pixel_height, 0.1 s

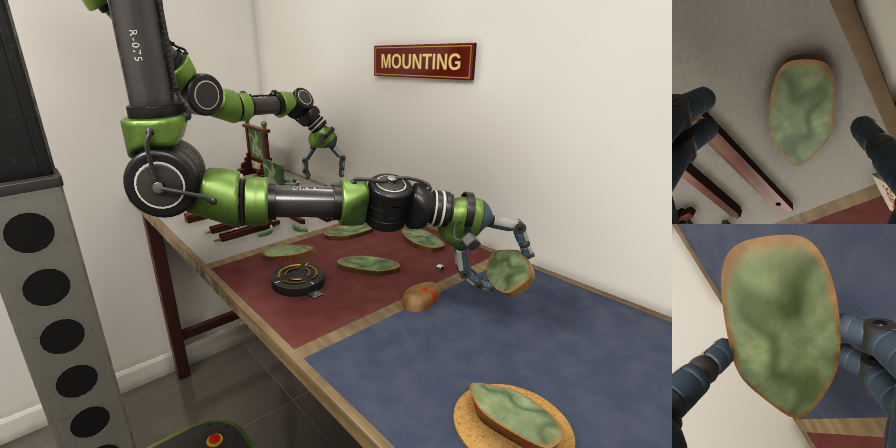R 277 363 673, 67 74 -4, -74 67 3, 66, tips 0 -41 145, 12 41 147, -12 42 147. L -53 391 1400, 0 100 -1, 100 0 -3, 92, tips 0 55 145, 12 -54 147, -12 -54 147. Base. Camera 480, -1 38 93, 100 4 0

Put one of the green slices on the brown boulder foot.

R499270115498494499485t500524496i500481497m500480497 L324172088500500500501i500499500m500499500 B500500500
